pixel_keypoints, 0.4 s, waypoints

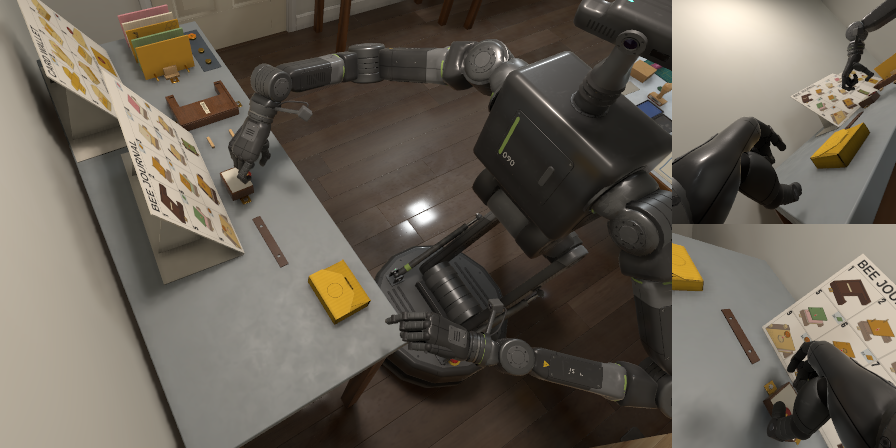R -198 -125 1073, -9 58 81, -47 69 -54, 27, tips 16 18 107, 16 77 107, 6 44 75, -10 40 67, -21 39 59. L 131 215 902, -82 14 56, 53 57 63, 32, tips 15 -14 124, 15 -79 125, 6 -44 75, -10 -40 66, -22 -39 60. Base. Camera 1738, 9 -54 -84

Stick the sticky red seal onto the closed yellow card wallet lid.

R403361528416401528400420528t500500500i500500500m499500500r500500499l500500500 L617652500566660498557646502t500500500i500500500m499500500r499500500l500500500 B500500500
